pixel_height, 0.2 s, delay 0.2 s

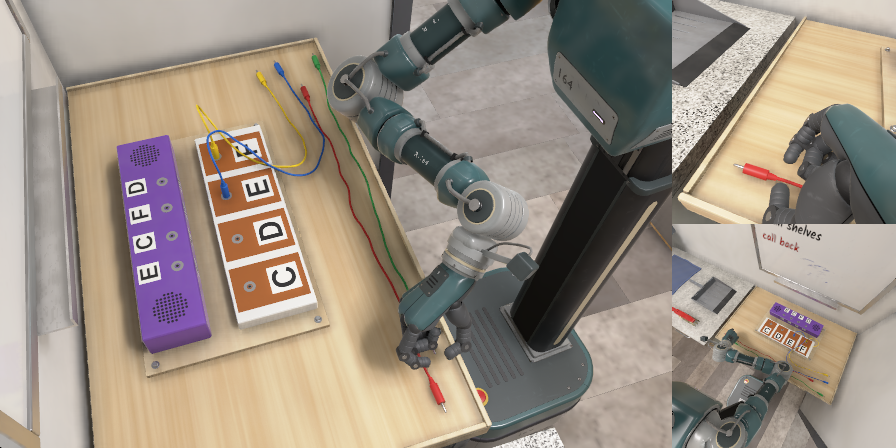R 135 788 321, 16 86 -49, -95 0 -32, 10, tips 17 29 106, 17 65 108, 7 43 74, -10 40 66, -21 39 59. Base. Camera 824, 0 82 58, 100 1 0

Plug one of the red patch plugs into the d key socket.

R435389008502498501500t499500501i500500500m500500500r500501499l500500500 B500500500
